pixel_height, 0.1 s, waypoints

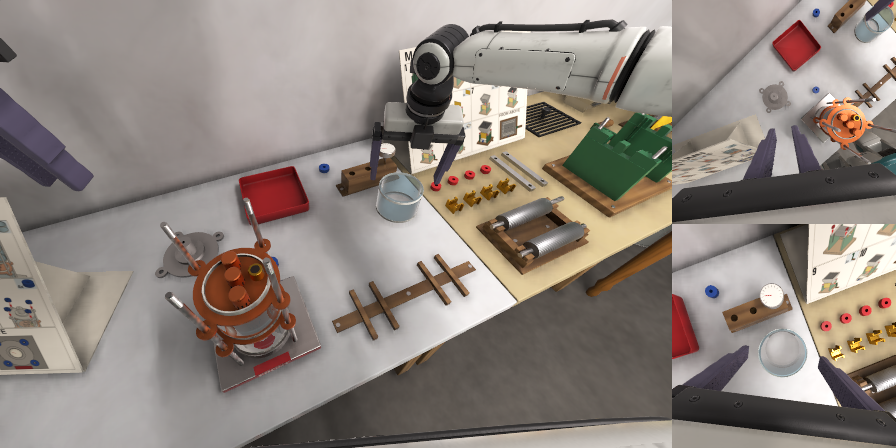R 153 414 474, 2 99 16, 99 0 -10, 128. L -302 205 236, 3 99 14, 98 0 -19, 29. Base. Head -4 51. Camera 524, 0 78 63, 100 0 0

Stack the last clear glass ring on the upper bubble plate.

R404176104501499500501 L058173319500501500500 B500500500 E502499
